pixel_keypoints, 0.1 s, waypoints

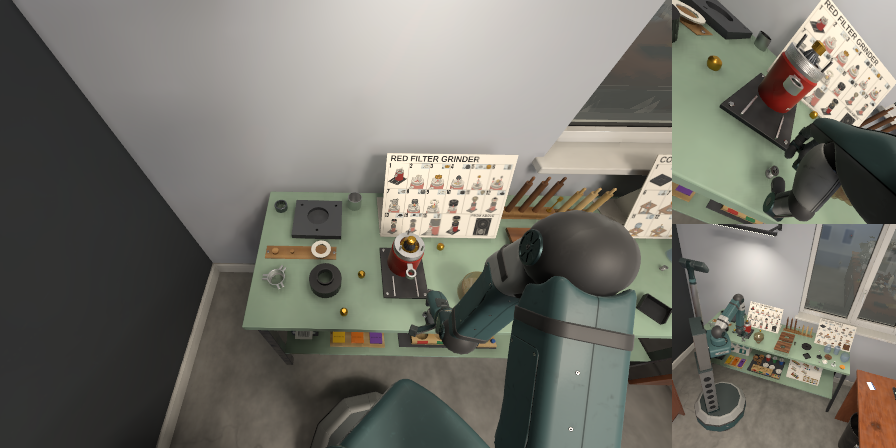R 274 267 834, 0 58 81, 21 -79 57, 18, tips 17 24 107, 17 71 107, 6 43 74. Base. Head 49 54. Camera 861, 0 -58 -81

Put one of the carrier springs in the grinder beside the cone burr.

R601610507588644503589621509t501501499i500500500m500500500 B500500500 E497500
